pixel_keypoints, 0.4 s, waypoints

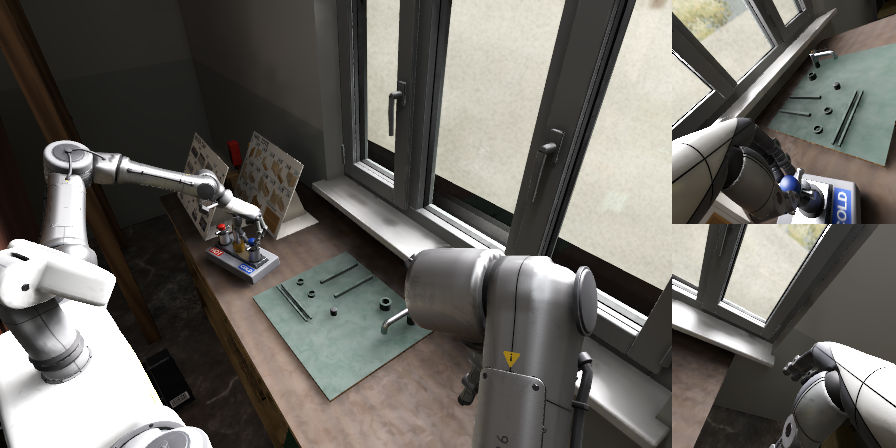R 218 197 513, 5 82 58, 96 -20 20, 104, tips 9 -10 133, 25 112 135, 7 113 135, -11 113 131. L -276 48 1308, 5 83 55, -100 7 -1, 18, tips 15 -32 135, 26 -65 136, 7 -67 135, -11 -47 60. Base. Camera 1690, -5 -82 -57

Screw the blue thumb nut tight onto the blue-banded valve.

R689631499 L409475500412522501419521500t501490498i499506498m500503499r500500500 B500500500
